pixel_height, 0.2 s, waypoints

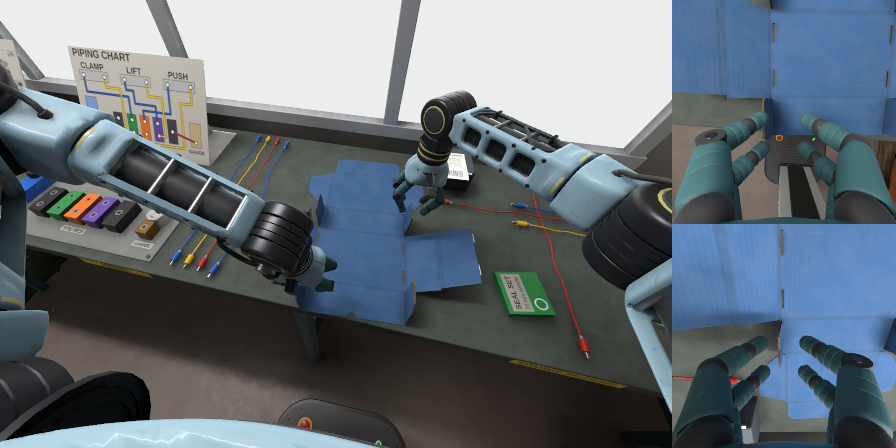R 180 466 429, -4 100 1, -99 -4 15, 32, tips 19 -24 131, 19 24 131, -19 24 131, -19 -24 131. L -54 472 244, 6 96 27, 99 -2 -15, 31, tips 19 24 131, 19 -23 131, -19 -24 131, -19 24 131. Base. Head 11 52. Camera 579, 0 79 62, 100 0 0

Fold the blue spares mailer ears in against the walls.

R412202113500500500499t500500500i500500500m500500500r500500500 L296277095508499501501t500500500i500499500m500500500r500500500
